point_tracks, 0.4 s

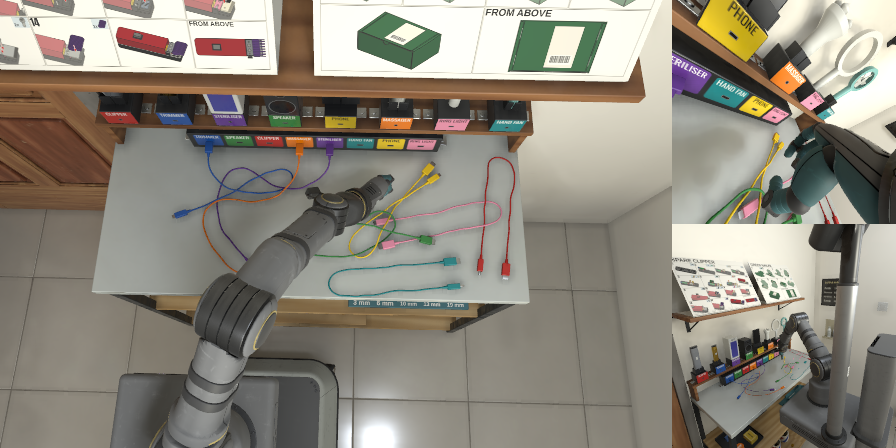R 88 -56 1123, 17 22 96, 72 -69 3, 18, tips 14 18 90, 14 61 91, 5 37 62. Base. Camera 1145, 0 -29 -96
0: (370.1, 180.0, 1.008)
1: (369.8, 203.0, 1.122)
2: (382.6, 190.8, 1.124)
3: (0.014, 0.018, 0.090)
4: (0.014, 0.061, 0.091)
5: (0.005, 0.037, 0.062)
base: (0.000, 0.000, 0.000)

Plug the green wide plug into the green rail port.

0: (379.2, 188.1, 1.015)
1: (395.0, 219.0, 1.113)
2: (403.1, 203.4, 1.118)
3: (0.014, 0.018, 0.091)
4: (0.014, 0.061, 0.092)
